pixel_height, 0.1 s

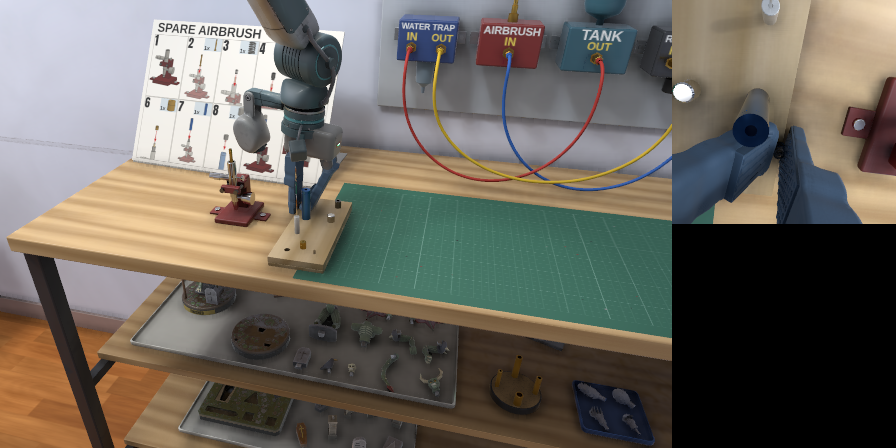R -59 396 757, -8 100 2, -94 -8 34, 7. Camera 417, 1 50 87, 100 -1 0

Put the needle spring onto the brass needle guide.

R297202025500500500499
